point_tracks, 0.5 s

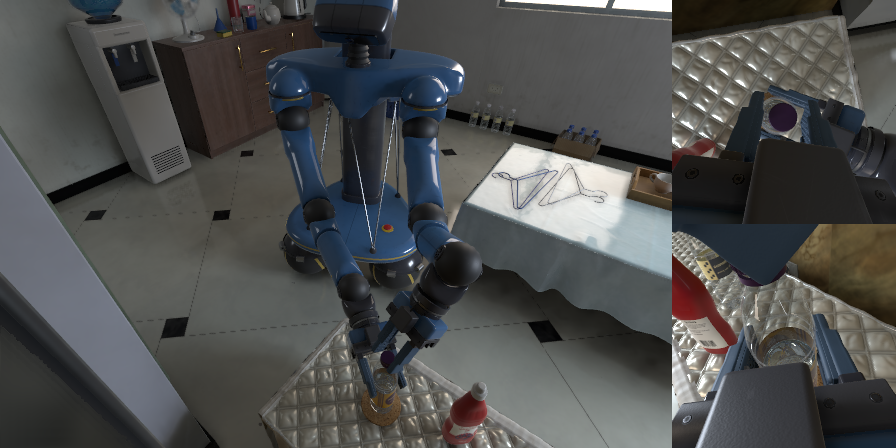R 104 332 702, 28 79 -54, -96 19 -21, 54. L 97 249 647, -49 82 31, -50 -55 67, 39. Camera 811, -2 -77 -64
0: (366.6, 328.9, 0.768)
1: (402.6, 379.8, 0.710)
2: (368.9, 390.5, 0.695)
10: (422.4, 308.0, 0.611)
11: (377.4, 343.0, 0.667)
12: (396.1, 368.1, 0.628)

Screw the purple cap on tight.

0: (366.6, 329.1, 0.768)
1: (401.8, 380.3, 0.710)
2: (369.8, 390.4, 0.695)
10: (397.8, 295.1, 0.634)
11: (371.9, 352.5, 0.653)
12: (402.9, 360.5, 0.640)
